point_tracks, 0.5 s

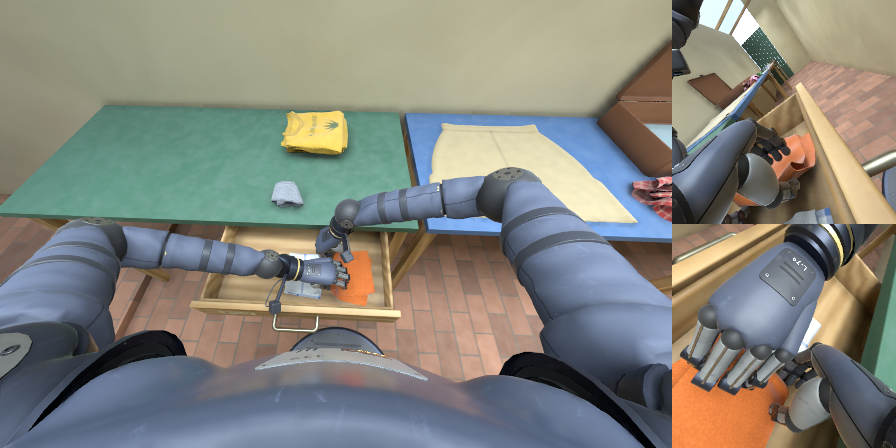R 1 104 727, 34 49 80, -94 19 28, 32, tips 15 23 124, 21 71 125, 4 71 125, -13 71 122, -28 73 109. L -2 187 674, 37 50 79, -93 21 31, 33, tips 15 -23 124, 21 -71 125, 4 -71 125, -12 -71 122, -27 -73 109. Base. Head 3 58. Camera 1400, 0 -53 -85
0: (320.8, 238.8, 0.631)
1: (343.0, 253.6, 0.720)
2: (327.8, 256.1, 0.735)
3: (0.015, 0.023, 0.124)
4: (0.021, 0.071, 0.125)
5: (0.004, 0.071, 0.125)
6: (-0.013, 0.071, 0.122)
7: (-0.028, 0.073, 0.109)
10: (317.1, 272.5, 0.579)
11: (326.3, 286.4, 0.682)
12: (342.7, 284.2, 0.665)
13: (0.015, -0.023, 0.124)
14: (0.021, -0.071, 0.125)
15: (0.004, -0.071, 0.125)
16: (-0.012, -0.071, 0.122)
17: (-0.027, -0.073, 0.109)
base: (0.000, 0.000, 0.000)
head: (0.052, 1.014)

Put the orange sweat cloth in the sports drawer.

0: (320.1, 238.6, 0.630)
1: (343.5, 253.3, 0.717)
2: (326.1, 256.2, 0.734)
3: (0.015, 0.019, 0.124)
4: (0.021, 0.074, 0.125)
5: (0.004, 0.074, 0.125)
6: (-0.013, 0.075, 0.122)
7: (-0.028, 0.077, 0.109)
10: (316.6, 272.2, 0.578)
11: (324.9, 286.3, 0.682)
12: (343.4, 283.9, 0.663)
13: (0.015, -0.019, 0.124)
14: (0.021, -0.074, 0.126)
15: (0.004, -0.074, 0.125)
16: (-0.012, -0.075, 0.122)
17: (-0.027, -0.077, 0.109)
head: (0.049, 1.014)
